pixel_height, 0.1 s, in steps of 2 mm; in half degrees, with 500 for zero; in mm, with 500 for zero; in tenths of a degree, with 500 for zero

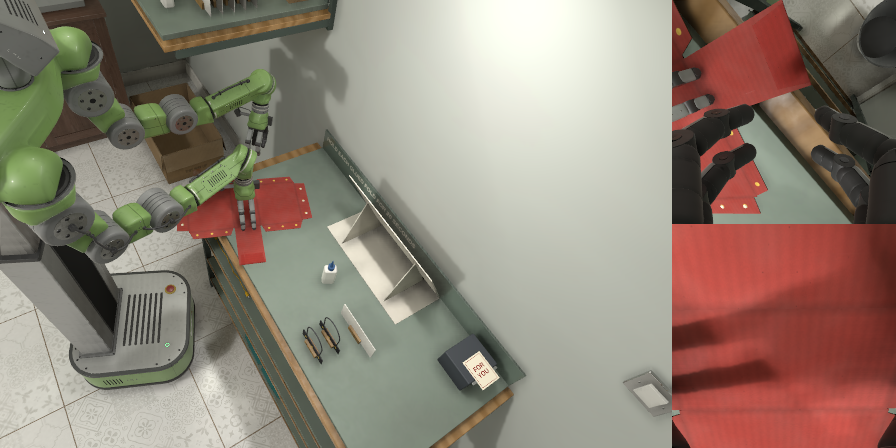R -134 1295 956, 1 100 0, -24 0 97, 126, tips 18 -101 127, 18 103 128, -18 102 129, -18 -102 129. L -118 1221 1184, -6 96 -29, 18 29 94, 47, tips 18 32 147, 18 -32 146, -18 -32 147, -18 32 146. Base. Camera 2108, 12 81 57, 99 -15 0

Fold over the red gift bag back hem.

R244208403499476501500t500501501i500498501m500493505r500508506 L255146443500500500501t500500500i500500500m500500500r500501501 B500500500
